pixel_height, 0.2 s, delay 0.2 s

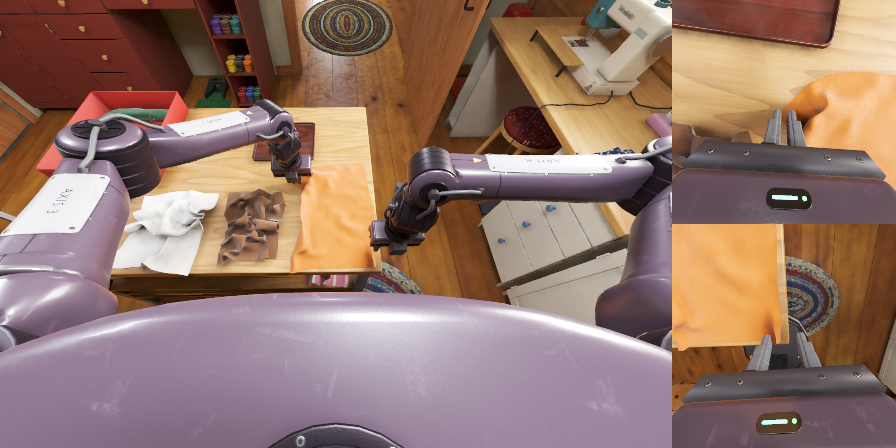R 127 577 236, -6 99 8, 100 5 3, 36. L -129 638 498, -1 97 24, 100 0 4, 8. Base. Head 0 63. Camera 660, 0 89 46, 100 0 0

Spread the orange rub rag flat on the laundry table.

R384246082 L296180014500501500497 B500500500
